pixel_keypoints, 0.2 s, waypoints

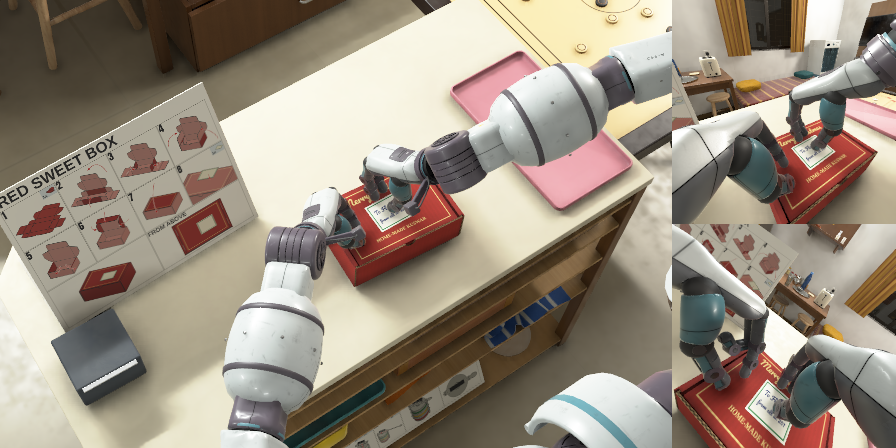R 92 -49 1810, -3 51 86, -70 -63 34, 20, tips 22 39 153, 30 78 154, 6 80 155. L 33 13 1775, 49 33 81, 24 84 -49, 4, tips 22 -40 153, 24 -75 155, 9 -54 93. Base. Camera 1627, 1 -51 -86

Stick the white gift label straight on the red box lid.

R562401506566466505549444506t499499500i500500499m500501501 L485478503519522502515501503t495501500i500499500m500500500 B500500500
